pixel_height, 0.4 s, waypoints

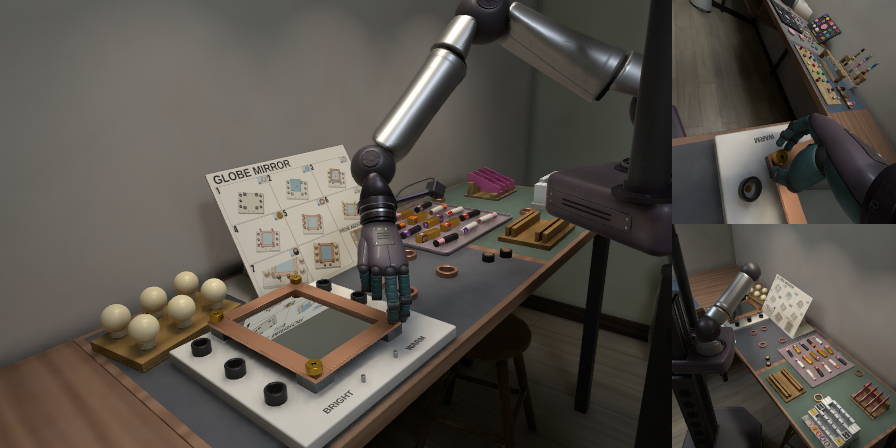R 73 367 687, 0 100 0, 3 0 -100, 31, tips 14 24 124, 25 69 125, 6 70 125, -10 42 57, -22 41 51. Base. Camera 436, -2 31 95, 100 6 0

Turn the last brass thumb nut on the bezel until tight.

R393307069500470500510t500496500i500506500m500505500r500498508l501498507 B500500500
